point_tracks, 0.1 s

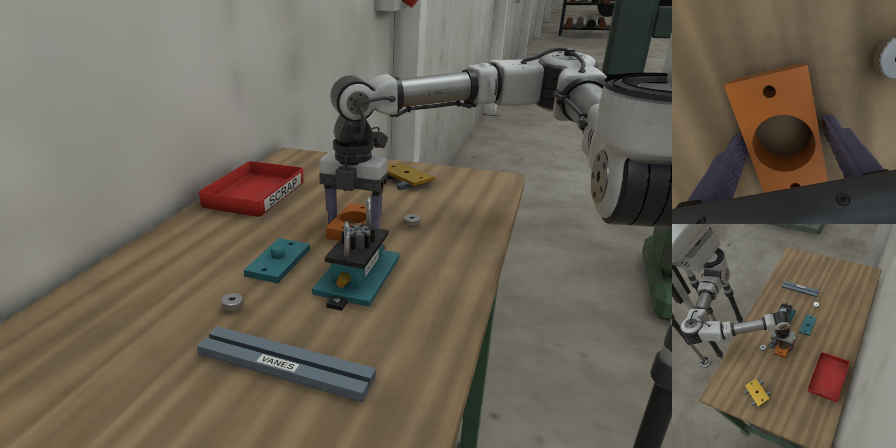R 32 -5 983, 2 90 43, 92 15 -35, 72. Base. Camera 1316, -2 -90 -43
0: (352.3, 157.3, 0.931)
1: (329.5, 216.5, 0.999)
2: (376.7, 223.9, 0.966)
base: (0.000, 0.000, 0.000)

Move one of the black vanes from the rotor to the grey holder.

0: (352.3, 150.9, 0.926)
1: (329.3, 210.8, 0.994)
2: (376.8, 218.1, 0.962)
